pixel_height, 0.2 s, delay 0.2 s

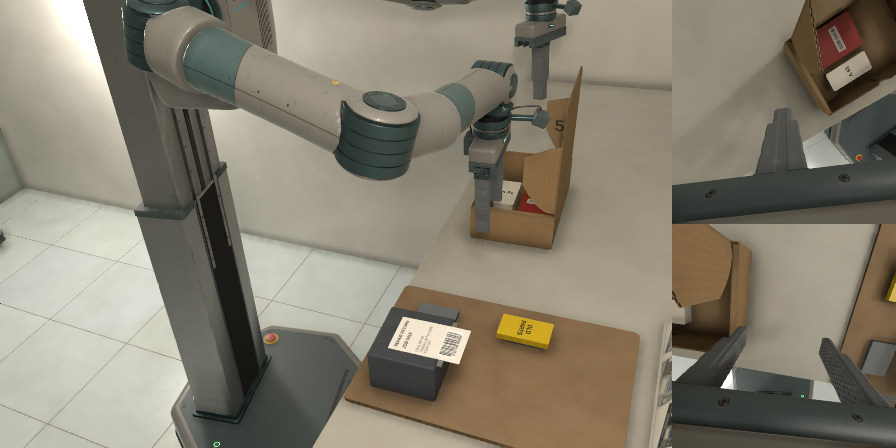R 221 716 1077, 2 100 2, -40 3 -92, 96. L 400 648 1432, 2 99 -13, -74 -7 -67, 0. Base. Camera 843, -6 55 83, 100 10 0

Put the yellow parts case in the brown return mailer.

R515261124500502500483 L539093195500500500500 B500500500
